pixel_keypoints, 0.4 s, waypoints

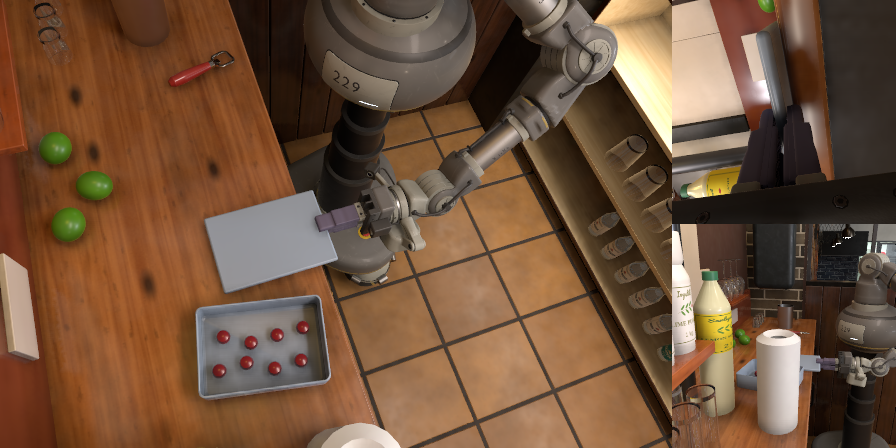R -23 1 900, -94 26 -23, -11 39 91, 8. Camera 834, 12 -39 -91

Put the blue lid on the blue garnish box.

R556474425492498426490505420
